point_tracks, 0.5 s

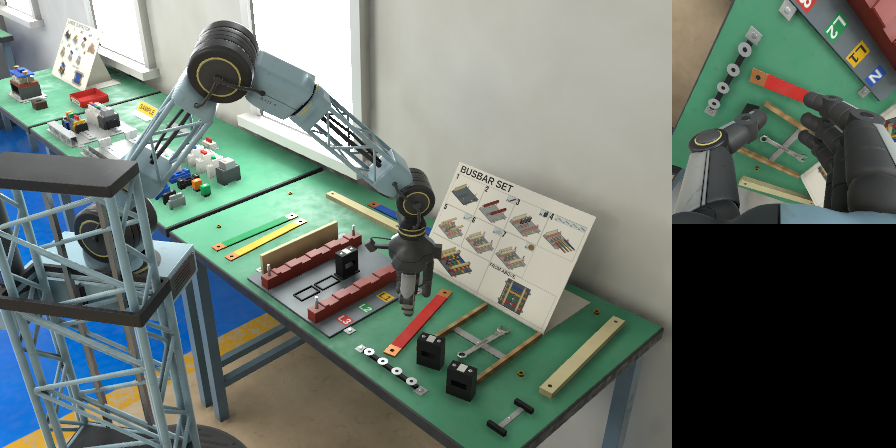R 171 166 1592, 5 83 55, 24 -55 80, 46, tips 0 -36 176, 30 33 178, 0 33 178, -30 33 178. Base. Camera 1066, -4 -87 -49
0: (410.7, 253.5, 1.526)
1: (407.9, 305.2, 1.566)
2: (412.3, 287.0, 1.618)
3: (0.000, -0.036, 0.176)
4: (0.030, 0.033, 0.178)
5: (0.000, 0.033, 0.178)
6: (-0.030, 0.033, 0.178)
base: (0.000, 0.000, 0.000)

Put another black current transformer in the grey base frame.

0: (431.9, 277.0, 1.463)
1: (425.8, 329.8, 1.505)
2: (437.3, 311.7, 1.552)
3: (0.000, -0.035, 0.176)
